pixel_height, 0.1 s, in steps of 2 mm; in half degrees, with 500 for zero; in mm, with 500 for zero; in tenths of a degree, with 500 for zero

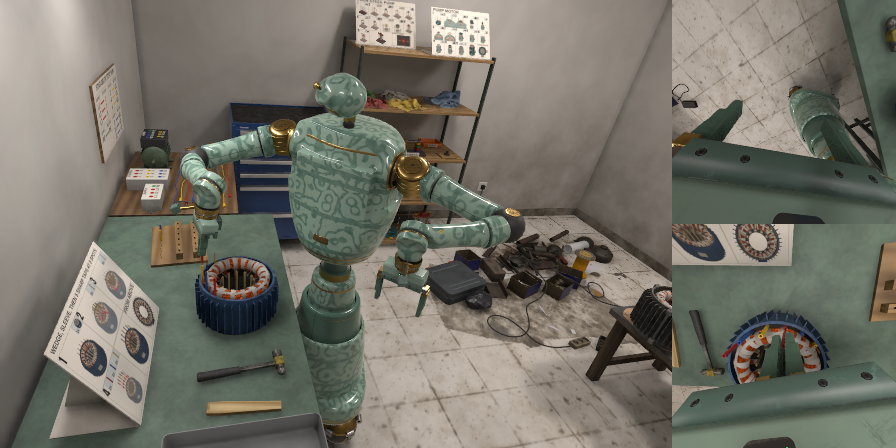R -324 744 1078, -13 99 -7, -47 0 88, 6. L 251 733 900, 0 100 1, -87 -1 49, 110. Base. Camera 1772, 6 49 87, 99 -11 0

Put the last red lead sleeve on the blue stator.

R201252510500500500494 L397302520 B500500500
